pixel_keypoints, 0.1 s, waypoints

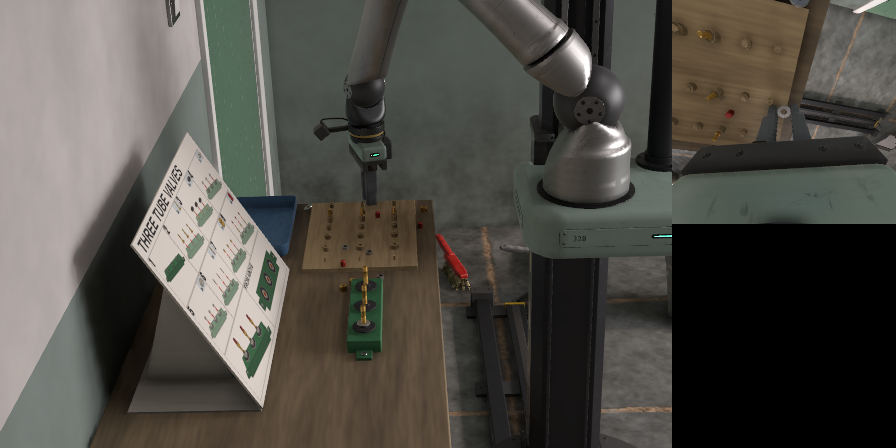R 65 -54 2173, 6 91 42, -23 -40 89, 18. Base. Camera 893, -6 -90 -42

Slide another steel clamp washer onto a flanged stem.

R530371500534460504531454496 B500500500
